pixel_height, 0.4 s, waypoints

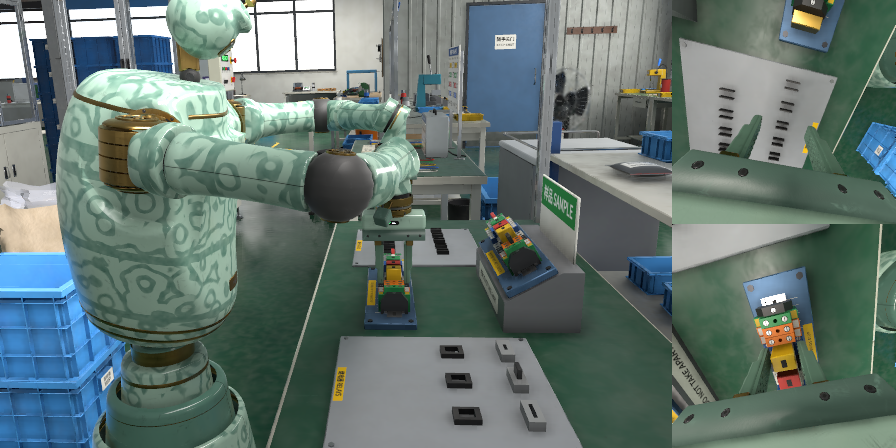R 96 369 1008, 0 100 0, -100 0 8, 37. L 121 318 1313, 0 100 0, -100 0 8, 60. Base. Camera 427, -1 26 97, 100 3 0

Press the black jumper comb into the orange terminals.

R393272062500500500500 L391208110500500500500 B500500500
